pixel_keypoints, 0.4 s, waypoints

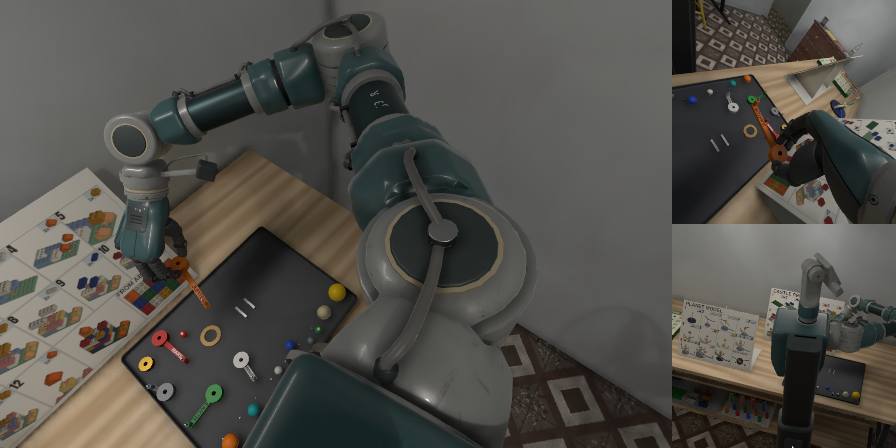R -285 67 576, 2 52 85, -22 83 -51, 23, tips 15 27 124, 24 66 125, 6 64 125, -10 43 56, -22 42 51. Base. Head -62 58. Camera 694, 0 -53 -85

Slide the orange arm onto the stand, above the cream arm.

R206520349272564372260587383t501515496i499494498m500494498r500500500l500500500 B500500500
